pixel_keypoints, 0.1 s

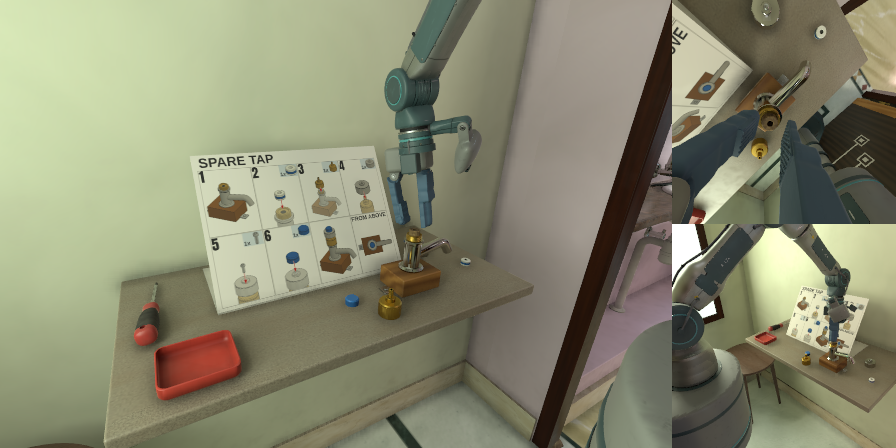R 173 -7 679, 15 96 23, 81 2 -59, 32. Base. Camera 381, 2 -93 -36

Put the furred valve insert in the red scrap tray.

R579406501 B500500500
